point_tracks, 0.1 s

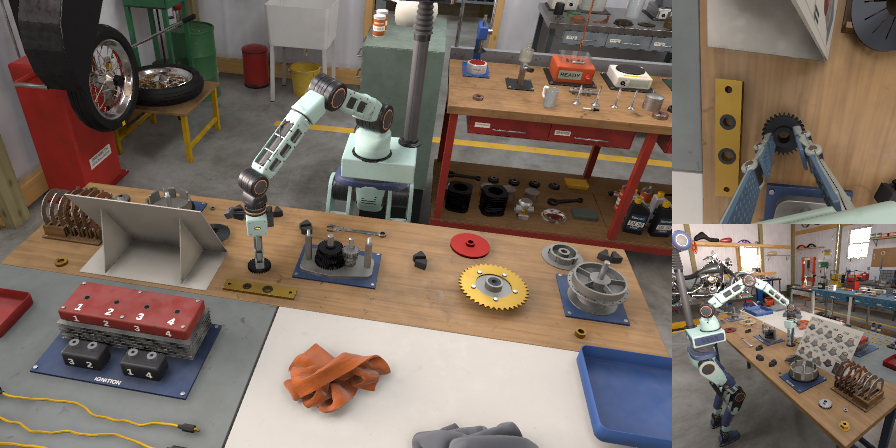R -243 108 1683, -3 81 58, -19 -58 79, 33. Base. Camera 1111, 3 -82 -58
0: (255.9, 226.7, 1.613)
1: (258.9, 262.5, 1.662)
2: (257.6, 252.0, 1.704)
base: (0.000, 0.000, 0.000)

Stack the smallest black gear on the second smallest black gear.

0: (255.9, 215.5, 1.590)
1: (258.5, 248.9, 1.652)
2: (258.0, 245.0, 1.668)
